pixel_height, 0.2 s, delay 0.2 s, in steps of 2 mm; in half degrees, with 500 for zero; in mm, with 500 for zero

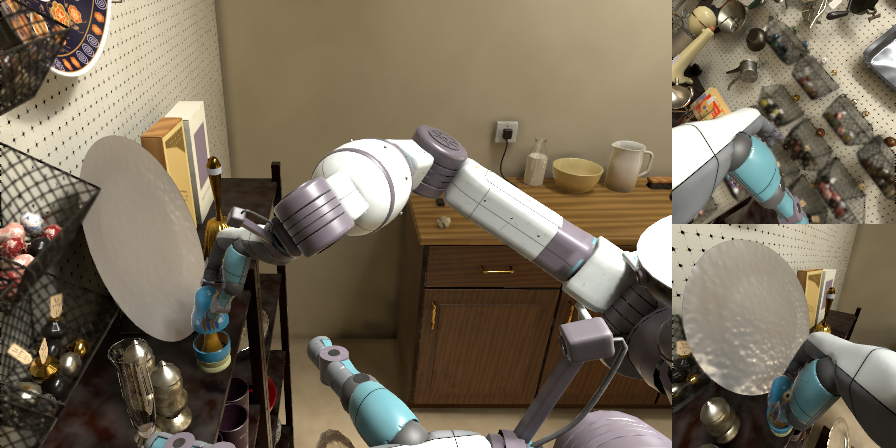R -196 512 698, -48 85 -19, -38 0 93, 21, tips 21 29 153, 23 86 155, 9 55 79. L -59 304 289, -71 9 70, 70 -2 71, 119, tips 21 13 152, 30 -130 154, 6 -130 154. Camera 1793, 0 47 88, 100 0 0

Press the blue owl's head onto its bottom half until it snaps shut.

R209302641500500500485t501515497i502486497m500499500 L253401745
